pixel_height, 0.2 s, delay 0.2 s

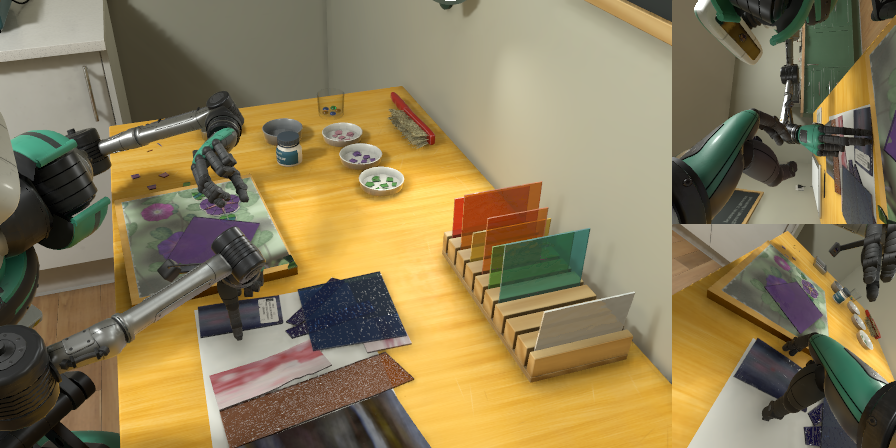R -188 794 890, -1 100 0, -20 0 98, 94, tips 15 -7 124, 24 102 125, 7 101 125, -10 40 66, -22 40 59. L -192 643 1015, 53 46 -71, 59 41 70, 34, tips 15 -23 124, 24 -71 125, 6 -71 125, -10 -40 66, -21 -39 59. Camera 816, -1 57 82, 100 2 0

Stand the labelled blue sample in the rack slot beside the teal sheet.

R234307022500498500501t500500500i500500500m500500500r500500499l500500499 L231196173500500500501t500500500i499501500m500500500r500500500l500500500
